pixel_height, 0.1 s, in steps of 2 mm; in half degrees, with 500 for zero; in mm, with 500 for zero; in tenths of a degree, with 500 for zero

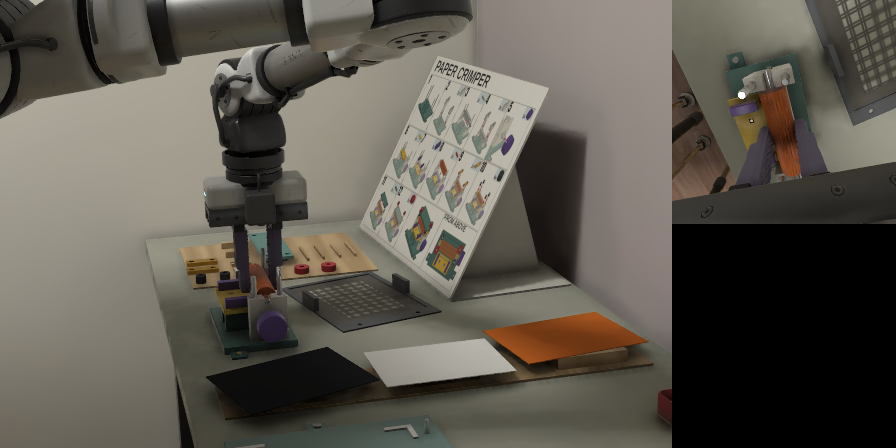R -101 407 1226, 0 100 1, 98 0 22, 23. Base. Camera 1191, -1 27 96, 100 3 0

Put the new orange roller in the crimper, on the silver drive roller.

R258279392500500500512 B500500500
